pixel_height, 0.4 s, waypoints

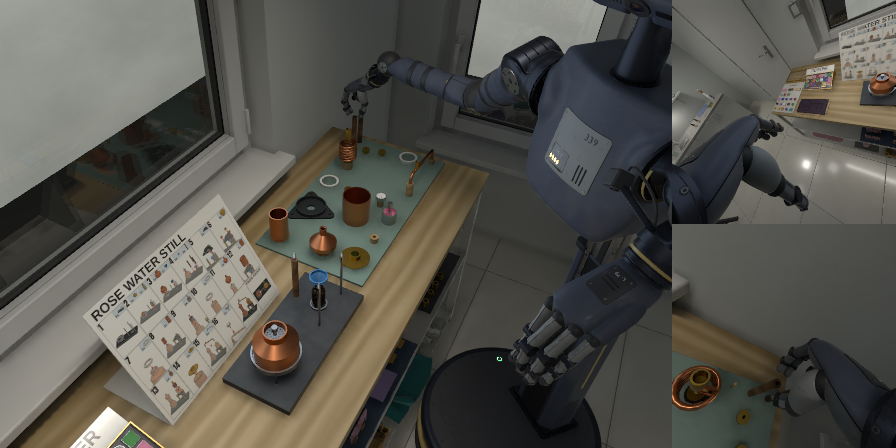R 75 930 1587, 0 100 0, -79 0 62, 27, tips 15 26 124, 24 68 125, 7 68 125, -10 40 66, -22 39 59. L 280 556 410, 0 100 0, 94 0 33, 96, tips 15 12 123, 21 -106 124, 4 -106 125, -13 -107 122, -28 -104 102. Base. Camera 1077, 1 66 75, 100 -2 0

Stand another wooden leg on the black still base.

R353117126500500500501t500500500i500500500r500500500l500500500 L559345520 B500500500
